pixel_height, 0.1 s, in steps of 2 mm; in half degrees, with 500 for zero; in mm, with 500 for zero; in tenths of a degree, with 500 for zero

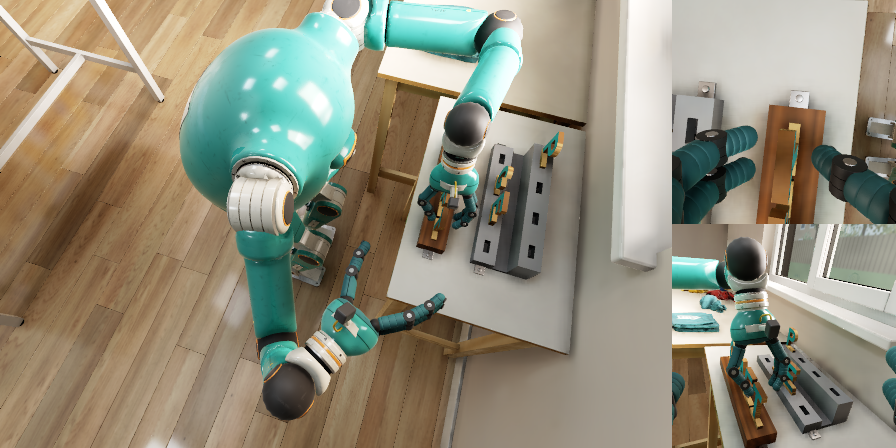R 98 569 145, 70 7 71, 71 -22 -67, 126, tips 0 -75 146, 12 74 147, -12 74 147. L 235 724 314, 7 95 -31, -96 15 24, 35, tips 0 27 146, 12 -25 147, -12 -26 146. Base. Camera 1647, 0 92 38, 100 0 0

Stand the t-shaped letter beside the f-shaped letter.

R396274539 L449203483500500500505t500503500i500497500m500498500
